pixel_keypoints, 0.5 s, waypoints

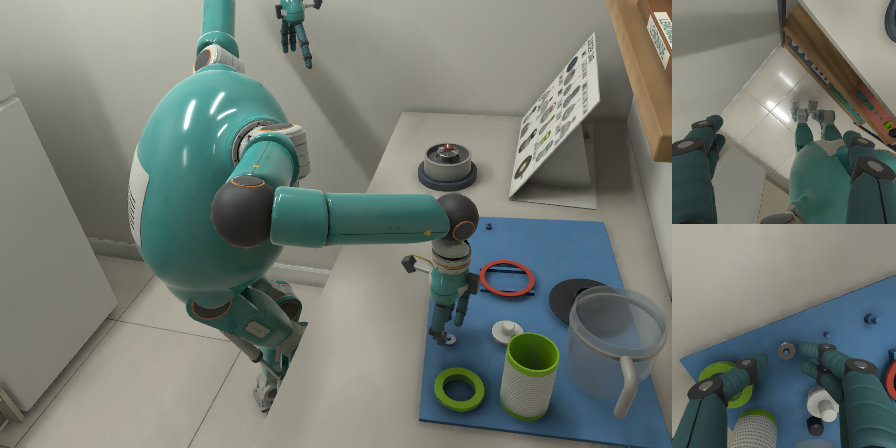R 192 177 924, 9 79 60, 50 -56 67, 34, tips 0 -26 146, 12 25 147, -12 25 147. L -100 -451 1424, 10 79 60, 40 52 -75, 126, tips 0 75 145, 12 -74 147, -12 -74 147. Base. Camera 767, -9 -79 -60

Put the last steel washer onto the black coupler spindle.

R613595518605685517616653516t500500500i500500500m500500500 L455176500 B500500500
